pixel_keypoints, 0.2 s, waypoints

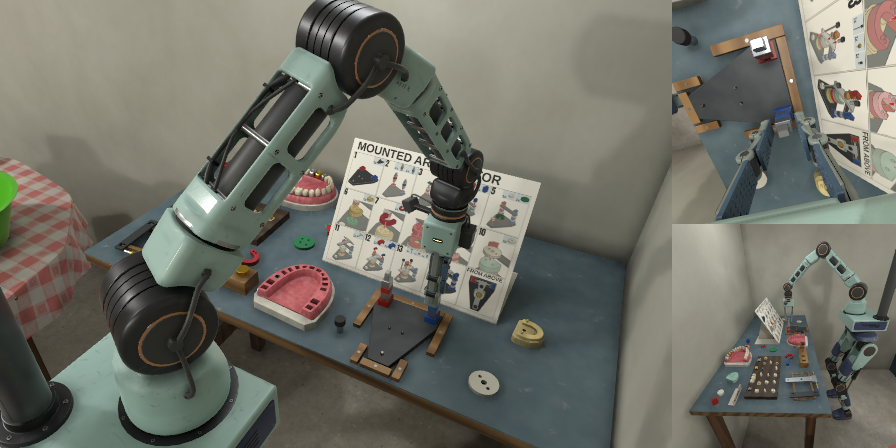R 197 131 983, -1 82 57, 47 -49 73, 34. Base. Camera 1586, 1 -83 -56

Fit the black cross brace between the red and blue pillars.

R606504480594591482602568482
